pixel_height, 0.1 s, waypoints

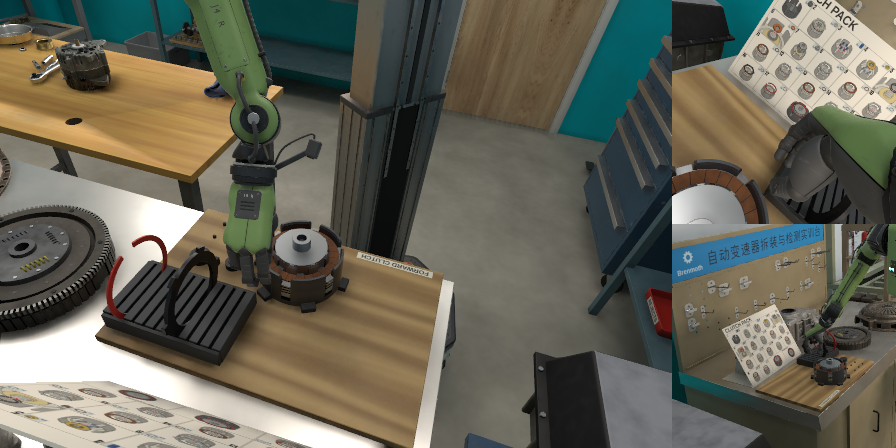R -78 495 449, 4 100 8, -11 8 -99, 20, tips 15 29 124, 24 64 125, 6 64 126, -10 40 66. Base. Camera 617, 5 66 75, 100 -7 0

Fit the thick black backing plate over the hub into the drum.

R258267123501481499483t502520493i499491497m500491496r500500498 B500500501
